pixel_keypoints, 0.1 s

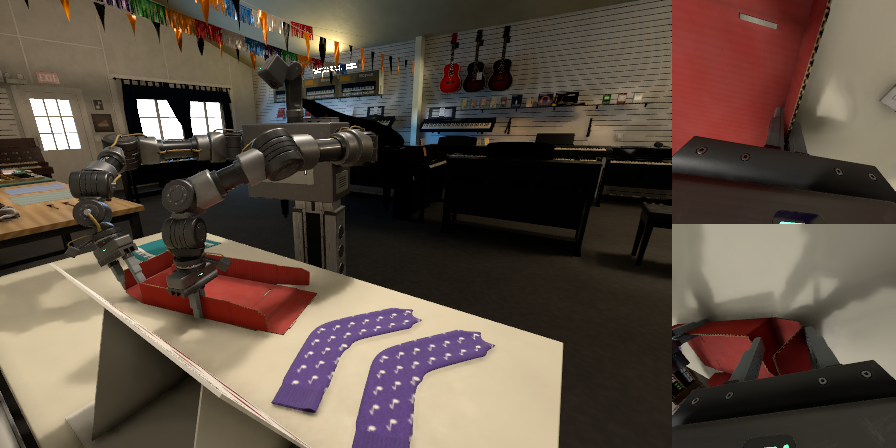R -558 158 863, 43 89 12, -83 34 44, 57. L -338 217 778, 3 95 31, -34 30 -89, 3. Base. Camera 1254, -2 -95 -30

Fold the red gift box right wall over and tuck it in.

R276526495309575490292589494 L355564506359635500367625508 B500500500
